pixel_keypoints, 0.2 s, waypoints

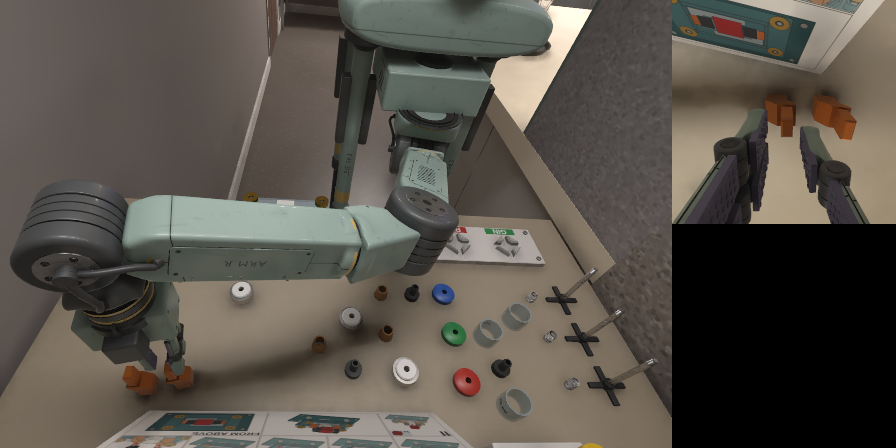R -230 176 454, -9 68 73, -97 11 -22, 23. Base. Camera 571, 9 -68 -73

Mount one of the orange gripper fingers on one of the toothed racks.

R297631504
